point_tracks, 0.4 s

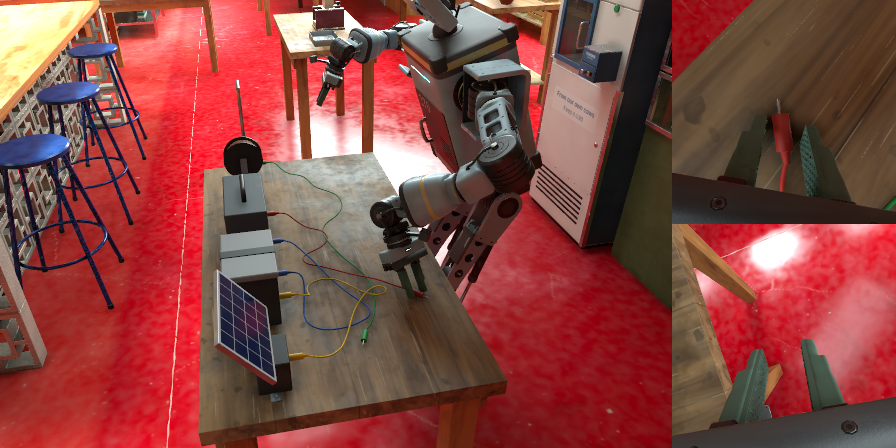R -61 -466 2144, -41 79 46, -5 -52 85, 30. L 200 165 1405, 34 94 8, -79 33 -51, 30. Base. Camera 903, -3 -85 -53
0: (331.7, 71.2, 2.089)
1: (319.0, 102.3, 2.123)
2: (318.7, 97.9, 2.165)
10: (399.2, 244.2, 1.395)
11: (408.0, 293.3, 1.392)
12: (422.6, 285.4, 1.418)
base: (0.000, 0.000, 0.000)

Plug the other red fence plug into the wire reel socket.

10: (399.2, 244.5, 1.396)
11: (412.1, 291.3, 1.400)
12: (418.4, 287.8, 1.411)
